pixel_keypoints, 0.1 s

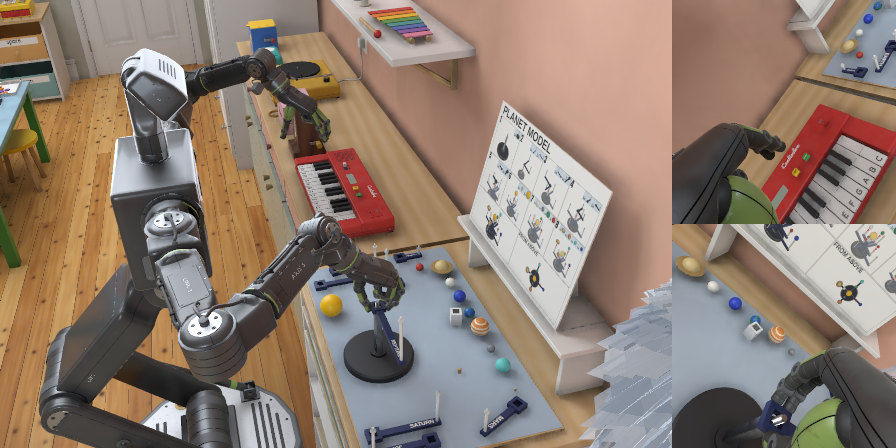R 84 161 1335, 8 85 52, 97 -19 16, 22, tips 15 29 124, 23 66 125, 7 66 125, -10 42 56, -22 41 51. L -86 -239 1805, 5 84 55, -98 -7 20, 96, tips 15 12 123, 24 -105 124, 6 -106 125, -10 -40 66, -22 -39 60. Base. Camera 1802, -5 -84 -54

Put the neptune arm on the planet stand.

R538552506533627506546622504t503525491i499489497m499486494r500500500l500500500 L464306500447366500488369500t500500500i499500500m500500500r500500501l500500500
